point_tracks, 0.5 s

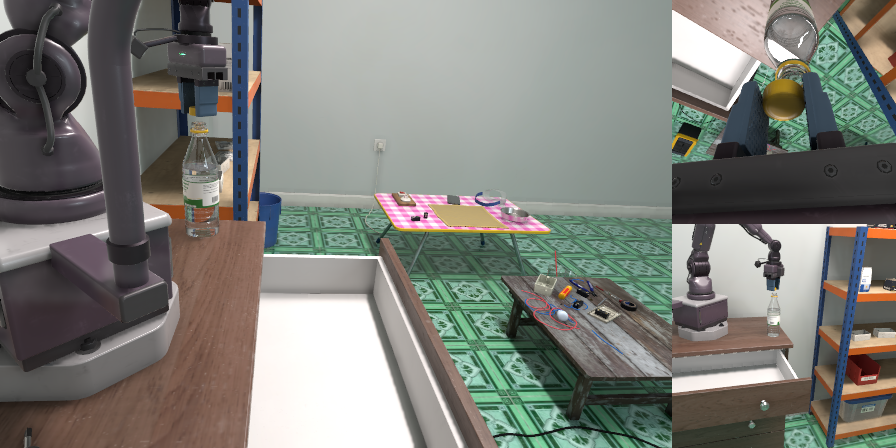R -239 -203 793, -7 93 37, -79 -28 55, 31. Camera 1148, 8 -92 -37
0: (195.1, 32.0, 0.749)
1: (207.0, 108.6, 0.779)
2: (188.9, 104.5, 0.807)

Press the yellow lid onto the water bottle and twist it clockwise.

0: (195.7, 35.5, 0.757)
1: (202.1, 109.9, 0.797)
2: (194.8, 108.2, 0.807)
